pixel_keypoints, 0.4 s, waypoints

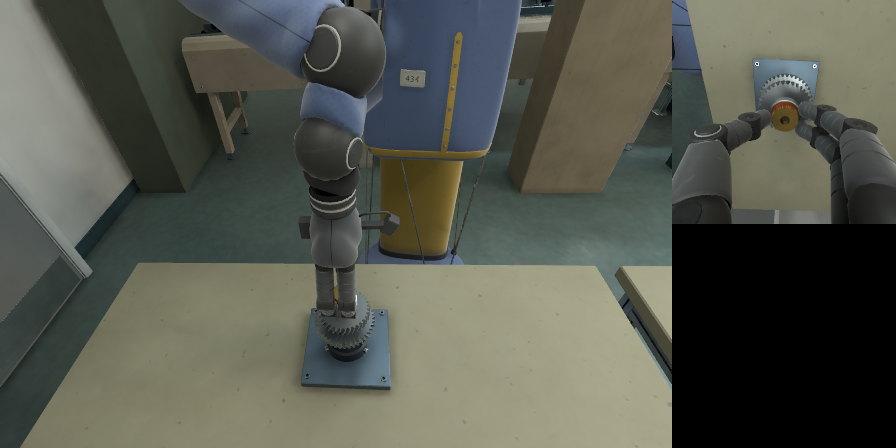R 10 107 583, 7 74 67, -10 67 -73, 33, tips 0 -28 176, 15 28 178, -15 27 178. Base. Camera 649, -7 -74 -67

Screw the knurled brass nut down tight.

R499518501492580497516612504t500497500i500502500m500503500 B500500500
